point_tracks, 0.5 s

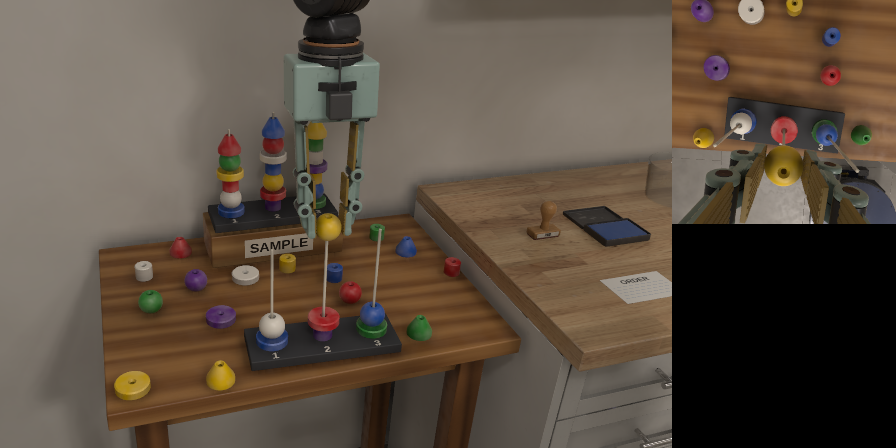R -12 -9 1025, -2 91 41, 97 -8 23, 41. Base. Camera 720, 5 -88 -47
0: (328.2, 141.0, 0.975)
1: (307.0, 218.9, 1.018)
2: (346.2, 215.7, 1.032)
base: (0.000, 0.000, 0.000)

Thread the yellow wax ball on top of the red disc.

0: (325.8, 192.6, 1.014)
1: (307.1, 265.2, 1.058)
2: (341.4, 261.9, 1.071)
